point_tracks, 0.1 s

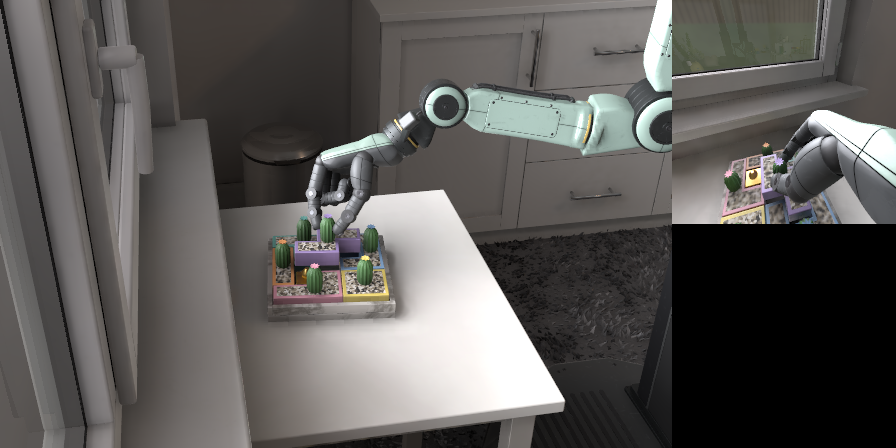R -11 -3 1424, -28 96 -5, -89 -24 38, 8, tips 20 37 149, 21 73 150, 8 54 75, -14 52 68. Base. Camera 851, 0 -85 -53
0: (348.8, 149.4, 1.430)
1: (335.7, 223.0, 1.419)
2: (320.1, 218.8, 1.430)
3: (0.020, 0.037, 0.149)
4: (0.021, 0.073, 0.150)
5: (0.008, 0.054, 0.075)
6: (-0.014, 0.052, 0.068)
base: (0.000, 0.000, 0.000)

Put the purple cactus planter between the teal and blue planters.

0: (348.2, 150.2, 1.432)
1: (333.3, 223.2, 1.422)
2: (322.2, 220.2, 1.430)
3: (0.021, 0.047, 0.146)
4: (0.023, 0.064, 0.147)
5: (0.008, 0.054, 0.076)
6: (-0.014, 0.051, 0.068)
